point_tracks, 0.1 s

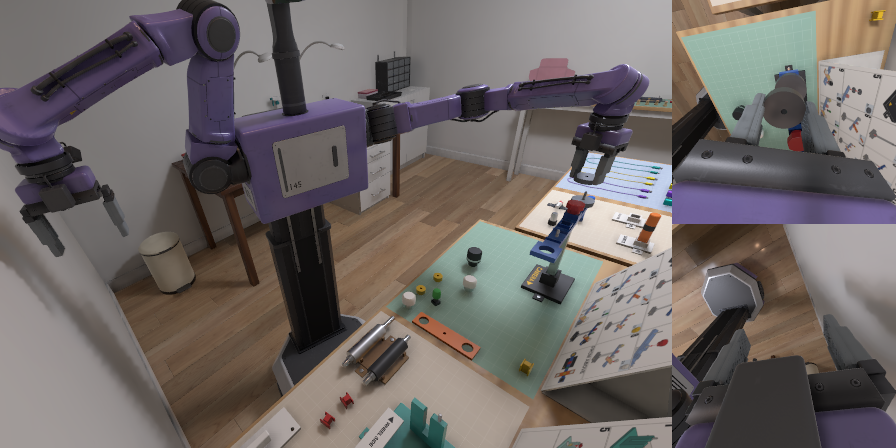R -448 25 577, 10 84 53, -87 33 -36, 94. L 638 -123 802, 9 84 53, 41 46 -79, 46. Base. Camera 682, -10 -84 -53
0: (52.9, 176.1, 0.514)
1: (125.0, 226.3, 0.598)
2: (53.0, 247.5, 0.557)
10: (603.3, 127.2, 0.738)
11: (599.8, 179.1, 0.776)
12: (573.0, 170.3, 0.828)
base: (0.000, 0.000, 0.000)

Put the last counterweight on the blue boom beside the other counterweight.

0: (52.9, 175.9, 0.514)
1: (124.9, 226.0, 0.598)
2: (53.0, 247.3, 0.557)
10: (606.0, 134.5, 0.739)
11: (600.6, 185.2, 0.781)
12: (577.9, 177.6, 0.825)
